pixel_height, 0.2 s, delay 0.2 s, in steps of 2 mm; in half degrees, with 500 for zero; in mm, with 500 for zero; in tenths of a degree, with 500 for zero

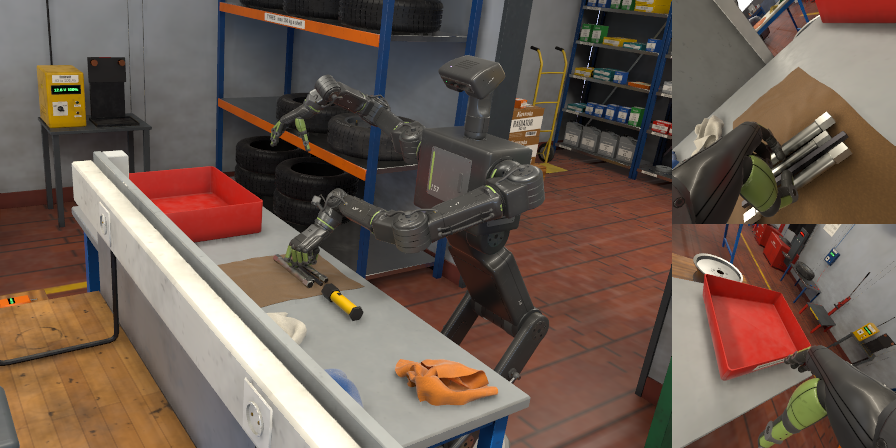R -104 535 2089, -1 100 -1, -95 0 30, 96, tips 15 -12 123, 21 106 124, 4 106 125, -13 107 122, -28 104 102. L -37 806 1738, 0 100 0, 85 0 53, 9, tips 18 -29 106, 18 -60 107, 7 -45 63, -10 -43 56, -22 -42 51. Base. Camera 1670, 3 36 93, 100 -8 0

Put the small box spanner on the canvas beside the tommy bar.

R289145566500495500500 L300265436500500500501t500500500i500497502m500500500r500501500l501500500 B500500500
